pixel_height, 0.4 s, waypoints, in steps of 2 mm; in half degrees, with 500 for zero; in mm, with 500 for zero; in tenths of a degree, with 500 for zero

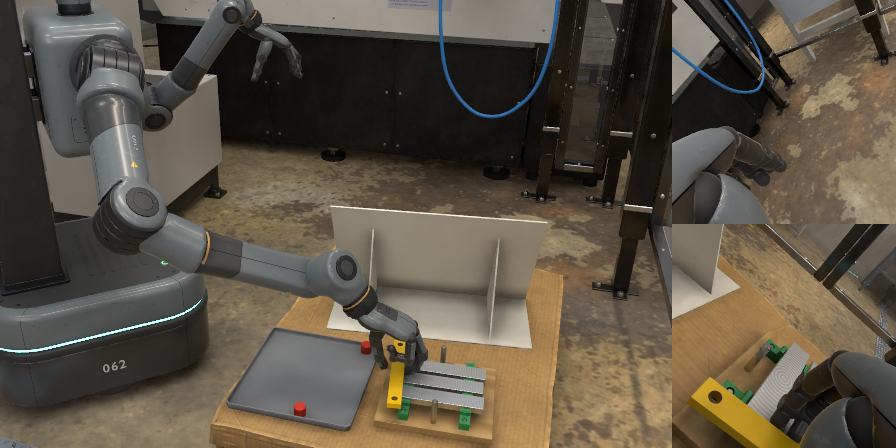R 118 794 1072, 5 100 -1, 99 -5 -14, 29, tips 17 24 124, 26 70 125, 6 70 124, -13 40 67. L -150 458 1847, 0 100 0, -89 0 -45, 96, tips 17 13 122, 29 -106 123, 6 -107 125, -18 -107 121. Base. Camera 1000, 0 43 90, 100 -1 0

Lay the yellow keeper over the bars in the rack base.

R399362103500500500477t500504500i500493500m500492500r500500500 B500500500
